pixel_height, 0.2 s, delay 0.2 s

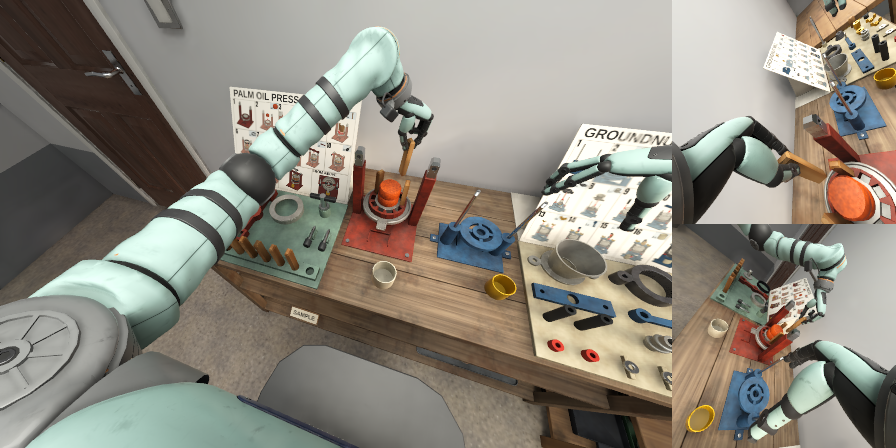R 361 276 216, 0 100 -1, -67 0 74, 81, tips 13 -10 103, 18 89 104, 3 90 105. L 153 318 439, 1 100 -1, -96 1 -27, 2, tips 13 -29 104, 13 -49 106, 6 -37 53. Base. Head 18 46. Camera 569, -4 82 58, 100 5 0

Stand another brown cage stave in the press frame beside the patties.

R585204293t500500500i500500500 L408163193501495500498t501491497i501509497m500500500 B500500500 E499500
